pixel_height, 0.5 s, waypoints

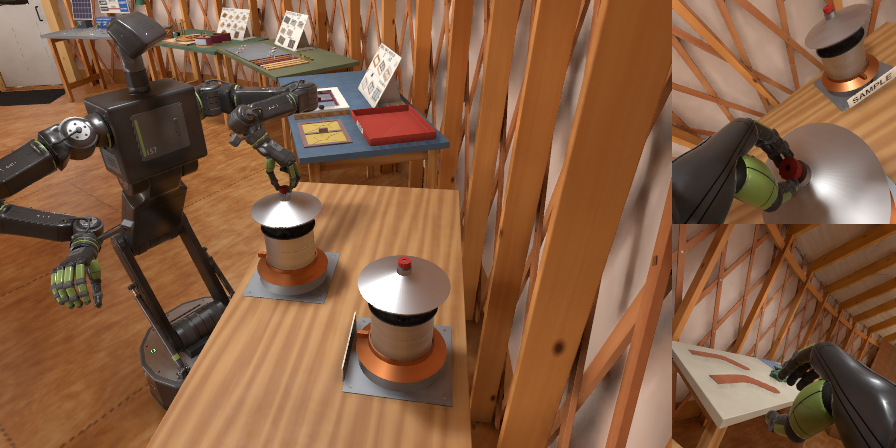R -558 651 767, 33 65 -68, 2 -73 -69, 42, tips 15 18 124, 21 75 125, 4 75 125, -12 75 122, -28 77 109. L -179 624 1213, 2 100 -5, -97 3 22, 21, tips 15 -29 124, 24 -66 126, 6 -63 125, -10 -43 55, -22 -42 50. Base. Camera 943, -2 53 85, 100 4 0

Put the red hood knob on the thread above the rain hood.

R090299292500500500499t500500500i500500500m500500500l500500500 L283187315506574500485t503476491i498517494m500509497r500500500l500500500 B500500500
